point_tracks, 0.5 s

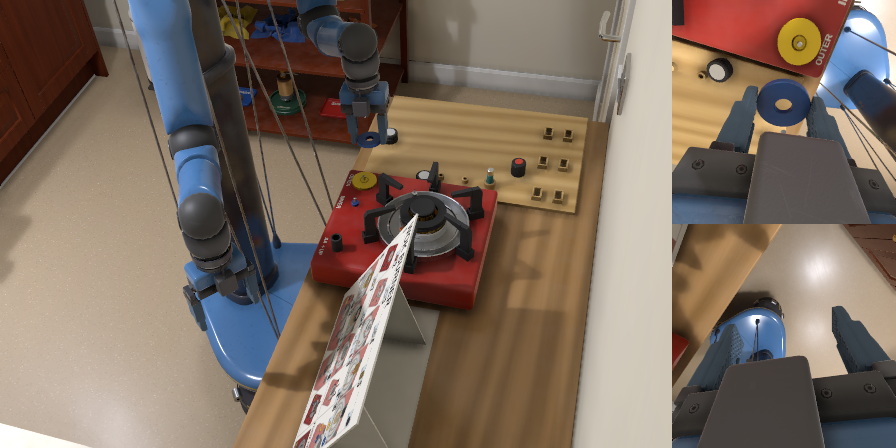R -195 150 1434, 9 73 68, -83 43 -35, 94. L 71 -188 1722, 12 76 63, -97 -5 25, 53. Base. Camera 1259, -8 -70 -71
0: (213.1, 260.0, 1.353)
1: (253.8, 292.4, 1.454)
2: (197.5, 322.0, 1.414)
10: (362.5, 86.6, 1.646)
11: (351.7, 135.0, 1.731)
12: (384.8, 135.7, 1.713)
base: (0.000, 0.000, 0.000)

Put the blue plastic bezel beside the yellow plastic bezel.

0: (213.0, 260.2, 1.353)
1: (253.8, 292.5, 1.454)
2: (197.6, 322.1, 1.414)
10: (349.3, 137.9, 1.583)
11: (341.0, 177.8, 1.682)
12: (365.9, 188.1, 1.653)
